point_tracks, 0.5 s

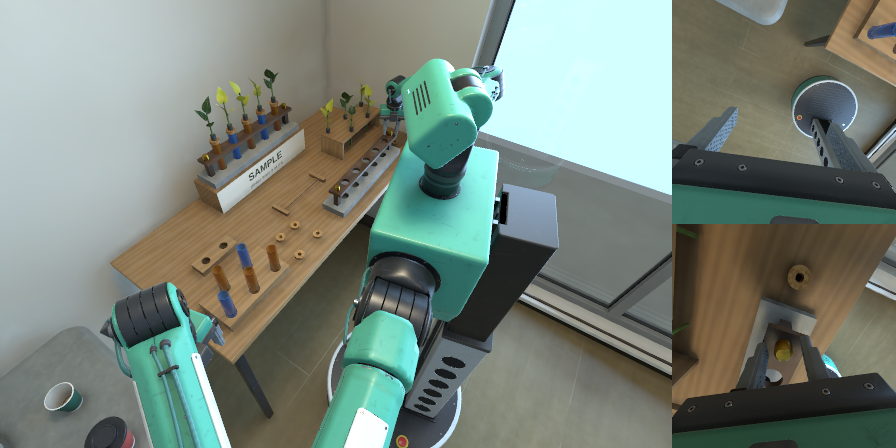R 241 -409 1546, -1 66 75, 100 5 -3, 40. L -241 258 612, 0 66 75, 35 -70 62, 110. Base. Camera 1852, 0 -66 -75
0: (393.0, 106.0, 1.456)
1: (382.6, 130.4, 1.547)
2: (396.1, 131.0, 1.545)
10: (174.3, 342.2, 0.522)
11: (218.4, 336.6, 0.652)
12: (174.4, 408.4, 0.571)
base: (0.000, 0.000, 0.000)

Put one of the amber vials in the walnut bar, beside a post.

0: (389.9, 98.1, 1.392)
1: (379.2, 124.0, 1.483)
2: (393.3, 124.6, 1.481)
10: (174.2, 342.4, 0.522)
11: (218.4, 336.7, 0.652)
12: (174.3, 408.5, 0.571)
